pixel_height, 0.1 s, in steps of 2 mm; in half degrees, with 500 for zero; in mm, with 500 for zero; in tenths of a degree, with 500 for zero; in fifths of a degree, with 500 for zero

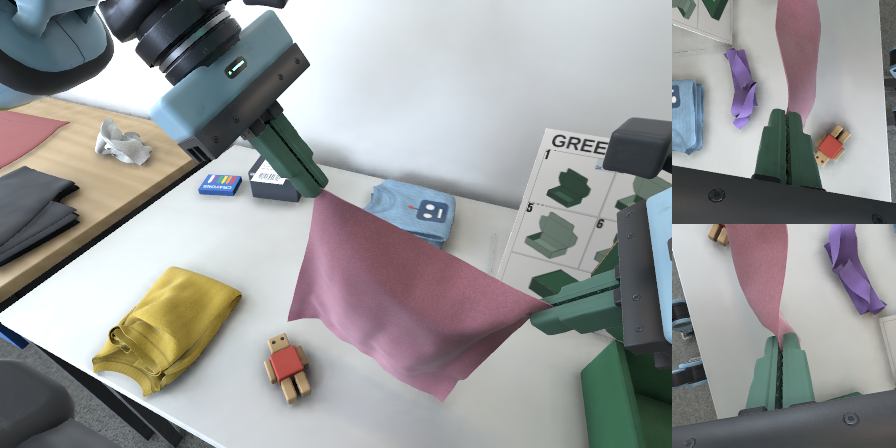R 181 240 158, -32 89 32, 44 -16 88, 2. L -24 167 251, 56 83 -4, -55 33 -76, 1. Base. Head 23 41. Camera 1275, 0 66 75, 100 0 0

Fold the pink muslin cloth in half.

R579314524498500492499 L314194549492488499499 B500500500
